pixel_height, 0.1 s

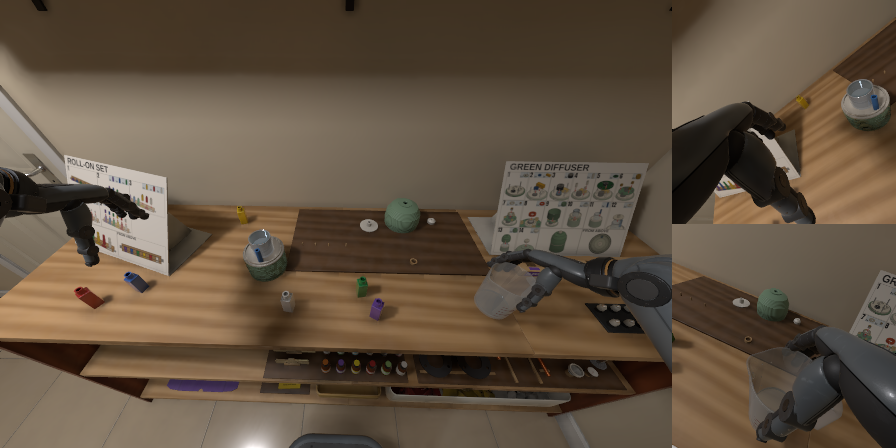R 388 449 282, -37 93 0, -2 0 100, 88, tips 17 -3 124, 29 104 123, 6 99 126, -17 100 121. L -417 312 306, -1 100 -1, -3 -1 -100, 96, tips 17 13 122, 29 -106 123, 6 -107 125, -18 -107 121. Base. Head 2 43. Camera 603, 0 68 73, 100 0 0

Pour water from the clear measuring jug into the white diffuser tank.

R513297125499504499485t502527502i503480504m495486500r500500500 L115233292 B500500500
